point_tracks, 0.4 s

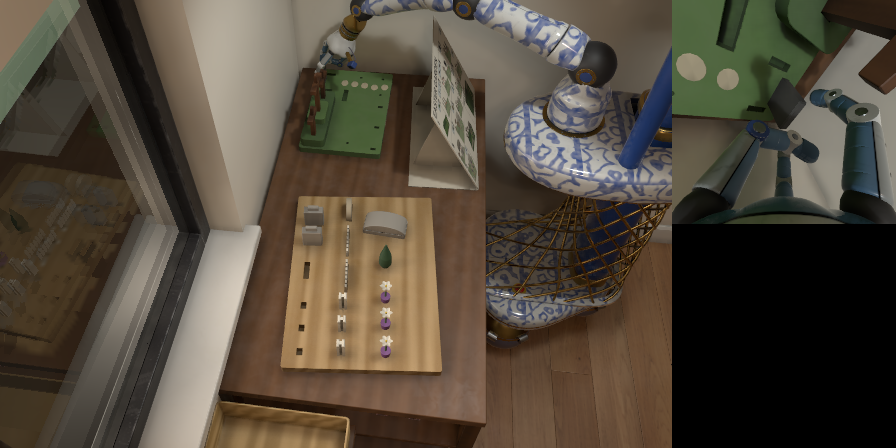R -27 -487 1913, -41 49 77, -90 -37 -25, 58, tips 0 28 103, 36 20 147, -36 21 147. Base. Camera 1299, -4 -61 -79
0: (342.4, 39.9, 1.821)
1: (337.4, 72.8, 1.923)
2: (314.9, 62.1, 1.903)
3: (0.000, 0.028, 0.103)
4: (0.036, 0.020, 0.147)
5: (-0.036, 0.021, 0.147)
base: (0.000, 0.000, 0.000)

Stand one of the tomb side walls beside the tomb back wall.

0: (341.9, 26.5, 1.784)
1: (336.8, 60.8, 1.886)
2: (313.9, 49.8, 1.866)
3: (0.000, 0.028, 0.102)
5: (-0.036, 0.020, 0.147)
